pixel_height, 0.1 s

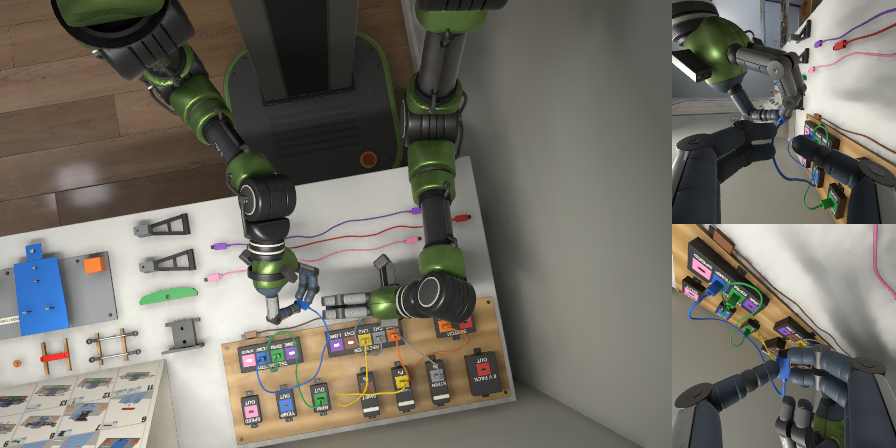R -56 1279 -51, 40 72 -56, 52 33 79, 7, tips 0 -13 128, 12 12 130, -12 11 130. L -16 1262 -55, -96 25 -9, 26 97 -3, 14, tips 0 16 129, 12 -15 131, -12 -15 131. Base. Camera 1401, 0 100 8, 100 0 0

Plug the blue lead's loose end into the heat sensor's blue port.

R301305122500500500493t500507496i500494497m500494497 L317307137503501500501t500500500i500500500m500500500 B500500500
